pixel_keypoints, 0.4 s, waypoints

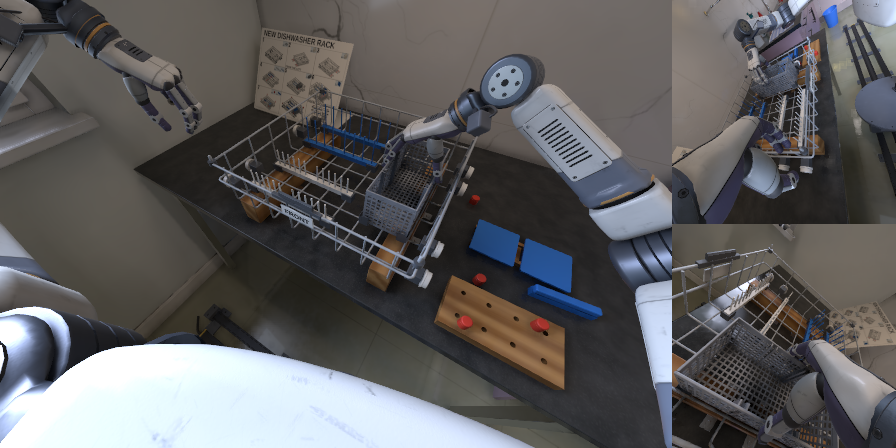R 171 -124 530, 0 64 77, -86 -40 33, 96, tips 15 -17 121, 21 108 123, 4 105 126, -13 105 122, -28 104 102. L -321 -202 471, 0 62 79, -100 -2 2, 35, tips 15 -22 124, 24 -72 125, 6 -72 125, -10 -40 66, -22 -39 60. Base. Camera 513, 0 -62 -79

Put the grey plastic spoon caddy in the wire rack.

R589341499597429501551407497t500495497i500505496m500506497r500506498l500506496 L302246499328350500356351499t500500500i500500500m500500500r500500500l500500500 B500500500
